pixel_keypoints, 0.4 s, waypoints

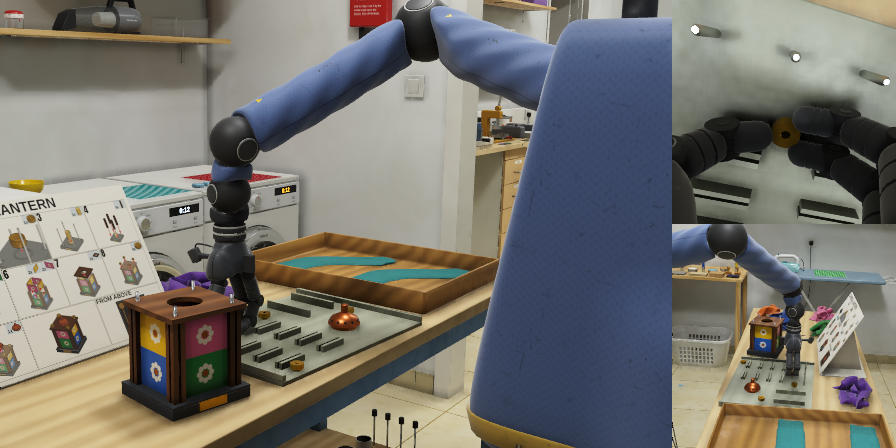R -194 202 1542, -1 98 19, 44 -17 88, 13, tips 0 -21 159, 15 16 160, -15 14 160. Camera 506, 2 -98 -19

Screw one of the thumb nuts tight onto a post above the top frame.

R394554498392651502398646494t500504498i500496499m500498498
